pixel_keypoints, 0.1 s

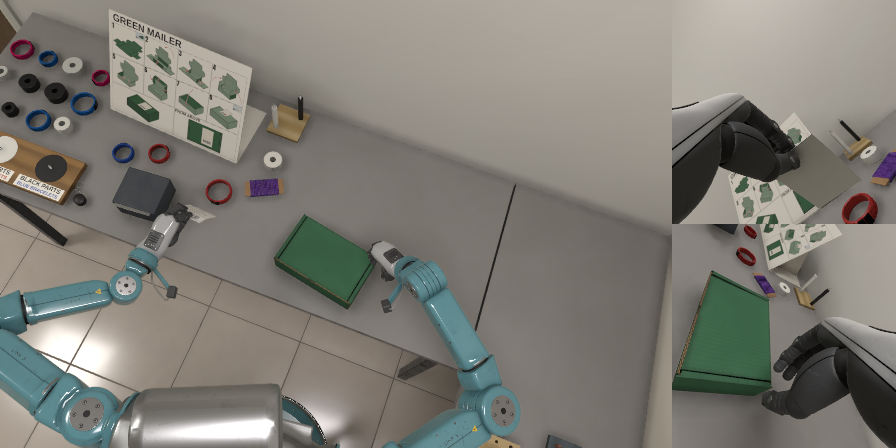R 106 106 1273, -6 36 93, -48 -83 29, 26, tips 15 26 125, 21 67 125, 4 67 126. L -358 -19 1260, 24 -39 89, -33 83 46, 0, tips 16 -42 124, 21 -51 125, 7 -52 125. Base. Camera 1381, 5 -36 -93

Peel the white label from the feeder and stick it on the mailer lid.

R550541500546574501539554499t500500500i500500500m500500500 L347525501372499501374488501t504468483i497523487m498512493
